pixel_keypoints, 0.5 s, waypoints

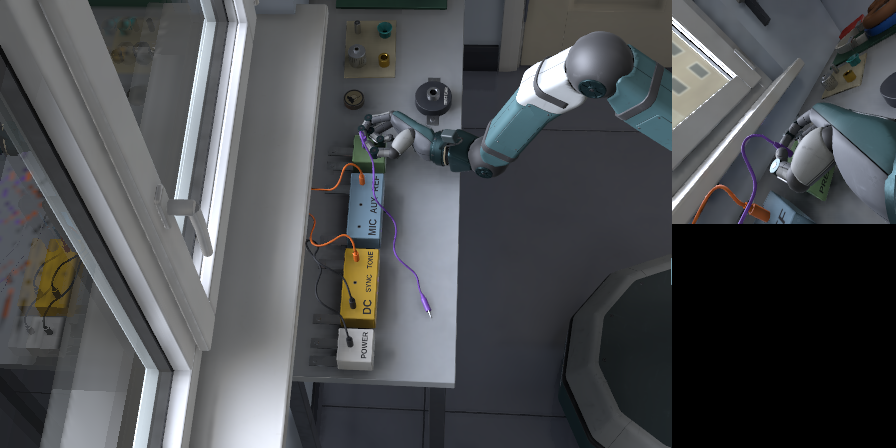R 43 -145 2038, -94 34 -2, -29 -77 58, 0, tips 19 37 105, 20 55 107, 6 45 63. Camera 1766, -7 -49 -87

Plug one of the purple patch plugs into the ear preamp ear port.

R582334491526388503523376502t502511495i502488491m500500500
